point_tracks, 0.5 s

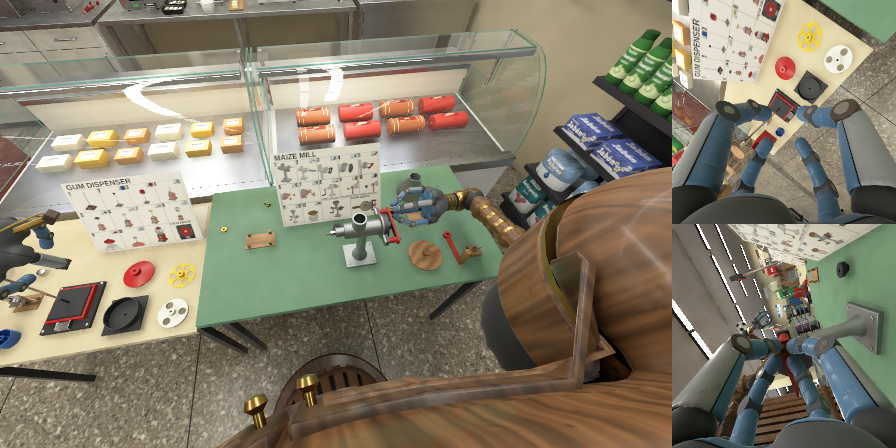R 210 -50 896, -99 14 -10, 15 98 -11, 19, tips 0 -19 179, 18 1 178, 0 19 179, -18 0 179. L -666 82 568, -32 28 90, 94 22 26, 56, tips 0 38 179, 37 0 179, 0 -38 179, -37 0 179. Base. Camera 900, 0 -57 -82
0: (427.7, 204.1, 0.907)
1: (394.1, 203.4, 0.898)
2: (396.1, 214.1, 0.894)
3: (0.000, -0.019, 0.179)
4: (0.018, 0.001, 0.178)
5: (0.000, 0.019, 0.179)
6: (-0.018, 0.000, 0.179)
10: (-14.7, 249.6, 0.459)
11: (55.8, 263.0, 0.578)
12: (13.1, 256.8, 0.558)
13: (0.000, 0.038, 0.179)
14: (0.037, 0.000, 0.179)
15: (0.000, -0.038, 0.179)
16: (-0.037, 0.000, 0.179)
base: (0.000, 0.000, 0.000)

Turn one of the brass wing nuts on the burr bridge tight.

0: (431.6, 203.9, 0.909)
1: (400.0, 204.1, 0.884)
2: (398.4, 212.4, 0.911)
3: (0.000, -0.018, 0.179)
4: (0.019, 0.000, 0.179)
6: (-0.018, 0.000, 0.178)
10: (-14.6, 249.6, 0.459)
11: (55.9, 262.9, 0.578)
12: (13.1, 256.7, 0.558)
14: (0.038, 0.000, 0.179)
16: (-0.038, 0.000, 0.179)
